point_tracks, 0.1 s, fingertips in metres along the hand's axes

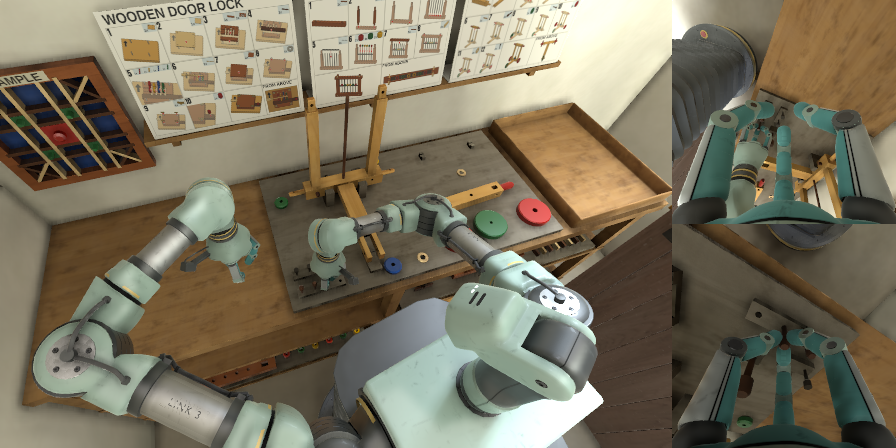R -24 160 987, -2 56 83, -95 25 -19, 9, tips 0 -11 146, 11 6 146, -12 6 146. L -223 97 783, -1 56 83, -96 -25 15, 27, tips 0 22 146, 19 -11 146, -19 -11 146. Base. Camera 1780, 2 -56 -83
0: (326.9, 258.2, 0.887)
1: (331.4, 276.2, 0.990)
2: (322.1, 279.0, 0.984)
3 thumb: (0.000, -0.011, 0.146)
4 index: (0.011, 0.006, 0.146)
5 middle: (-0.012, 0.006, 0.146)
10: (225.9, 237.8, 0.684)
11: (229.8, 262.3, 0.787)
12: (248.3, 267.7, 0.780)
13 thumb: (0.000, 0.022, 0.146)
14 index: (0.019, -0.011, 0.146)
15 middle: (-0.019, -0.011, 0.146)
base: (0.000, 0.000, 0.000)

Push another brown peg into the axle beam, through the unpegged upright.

0: (327.1, 253.9, 0.869)
1: (330.2, 273.0, 0.970)
2: (323.6, 274.9, 0.966)
3 thumb: (0.000, -0.002, 0.142)
4 index: (-0.003, -0.001, 0.138)
5 middle: (0.002, -0.001, 0.139)
10: (225.9, 237.8, 0.684)
11: (229.7, 262.4, 0.787)
12: (248.2, 267.8, 0.780)
14 index: (0.018, -0.010, 0.146)
15 middle: (-0.018, -0.010, 0.146)
